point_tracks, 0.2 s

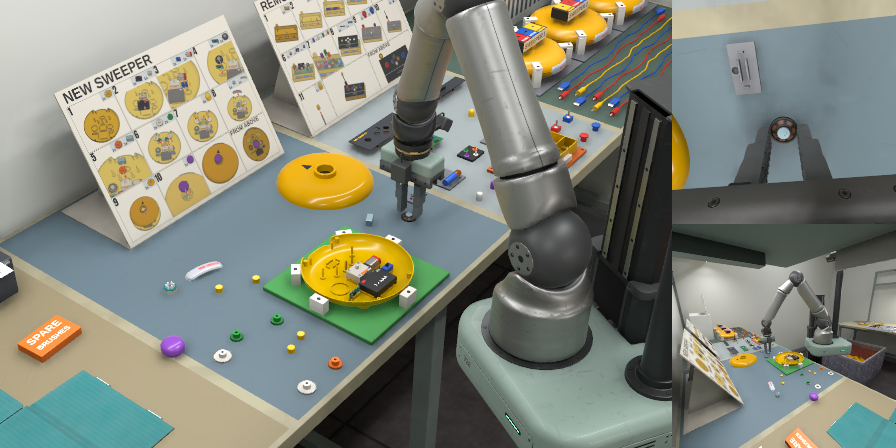R 137 -31 1933, 0 82 58, 78 36 -51, 24. Base. Camera 1112, 0 -82 -58
0: (411.6, 150.7, 1.863)
1: (399.0, 202.1, 1.944)
2: (418.6, 210.4, 1.921)
base: (0.000, 0.000, 0.000)

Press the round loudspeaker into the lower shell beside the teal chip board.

0: (411.4, 154.6, 1.868)
1: (398.9, 205.6, 1.948)
2: (418.4, 214.0, 1.926)
